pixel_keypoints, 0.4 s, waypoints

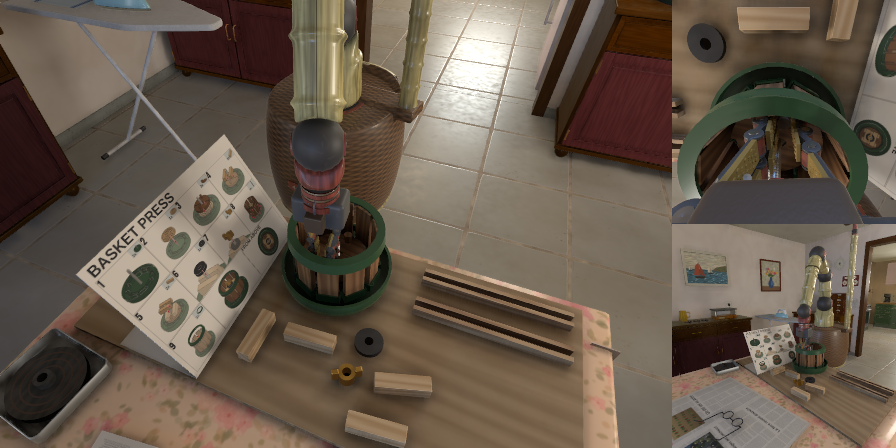R -25 71 801, 0 69 73, -96 -19 18, 15. Base. Camera 1519, 0 -70 -71

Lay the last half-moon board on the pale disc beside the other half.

R486502524499566519475559523 B500500500
